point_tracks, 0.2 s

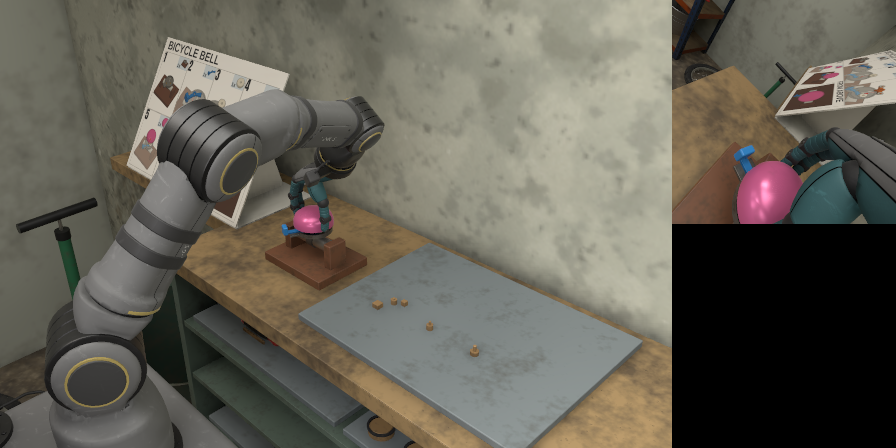R -41 -10 1164, 3 88 48, -62 -36 70, 59, tips 13 3 105, 17 74 105, 3 76 105. Base. Camera 634, -3 -88 -48
0: (306.6, 149.0, 1.107)
1: (325.0, 225.3, 1.136)
2: (296.4, 208.5, 1.191)
3: (0.013, 0.003, 0.105)
4: (0.017, 0.074, 0.105)
5: (0.003, 0.076, 0.105)
base: (0.000, 0.000, 0.000)

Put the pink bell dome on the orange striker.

0: (305.7, 149.5, 1.108)
1: (310.7, 226.3, 1.137)
2: (308.4, 208.3, 1.193)
3: (0.015, 0.026, 0.103)
4: (0.016, 0.063, 0.105)
5: (0.004, 0.068, 0.104)
